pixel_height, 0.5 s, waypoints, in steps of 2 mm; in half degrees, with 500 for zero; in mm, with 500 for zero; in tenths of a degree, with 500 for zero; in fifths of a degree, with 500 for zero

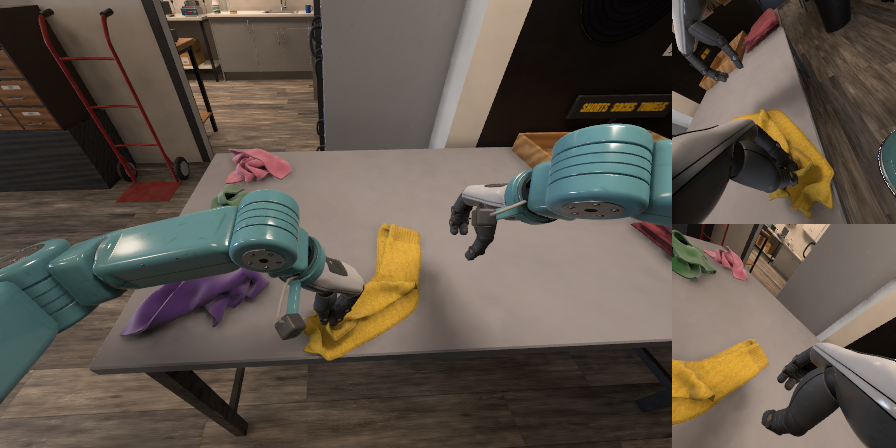R 220 325 310, 0 100 0, -1 0 100, 42, tips 15 18 124, 21 76 125, 4 75 126. L -9 406 212, -18 98 -9, -87 -20 -45, 0, tips 14 -39 125, 22 -50 126, 4 -50 125. Base. Head 0 43. Camera 1278, 0 68 73, 100 0 0

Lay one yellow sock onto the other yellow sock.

R464239476500500500499t500500500i500500500m500500500 L339310439485500530500t505464482i496522488m501510494 B500500500
